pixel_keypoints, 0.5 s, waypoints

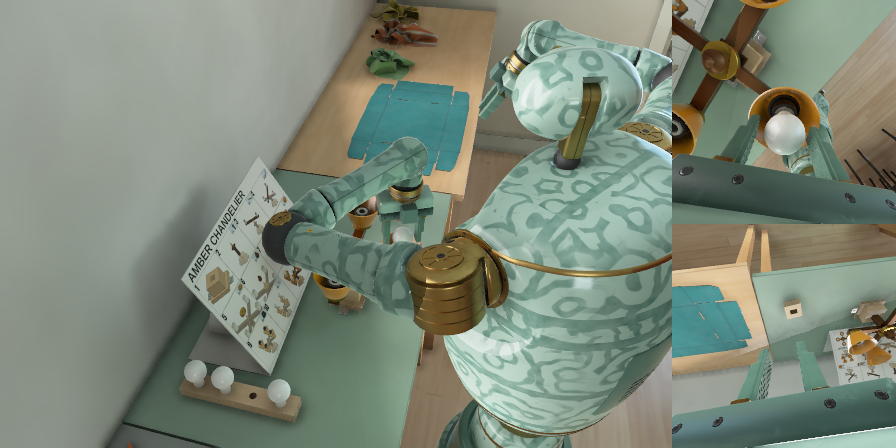R 365 -281 1409, -45 63 64, -14 65 -74, 31. L 142 29 1241, 3 75 66, 98 -13 11, 58. Base. Camera 1047, -3 -76 -66

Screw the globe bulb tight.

R678270500 L567452501568501519561536481 B500500500
